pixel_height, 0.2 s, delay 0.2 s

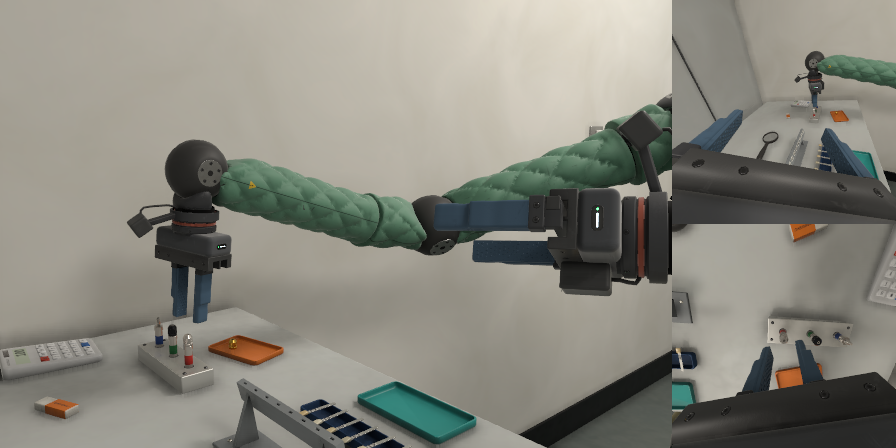R -217 264 847, -9 100 -1, -83 -6 55, 32. L 117 92 512, -88 7 46, 45 40 80, 110. Camera 376, 0 16 99, 100 0 0

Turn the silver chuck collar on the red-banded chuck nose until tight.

R204277160496486525500 L469235284500500500500
